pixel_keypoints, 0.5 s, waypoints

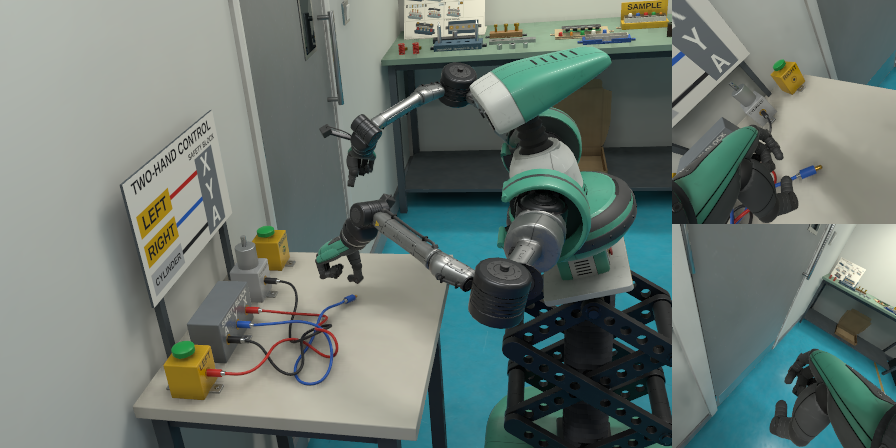R 40 -111 2043, -14 88 44, 6 -44 90, 14, tips 17 27 107, 17 68 108, 7 43 74, -10 40 66, -21 39 60. L 16 126 1636, 15 87 47, 84 14 -52, 13, tips 17 -27 106, 17 -67 108, 6 -43 74, -10 -40 66, -21 -39 60. Base. Camera 892, -12 -89 -43

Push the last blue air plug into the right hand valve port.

R520377500513443498514434502t500500500i500500500m500500500r500500500l500500499 L506541526516615520506611518t500497500i500503500m500500500r500500499l500500500 B500500500
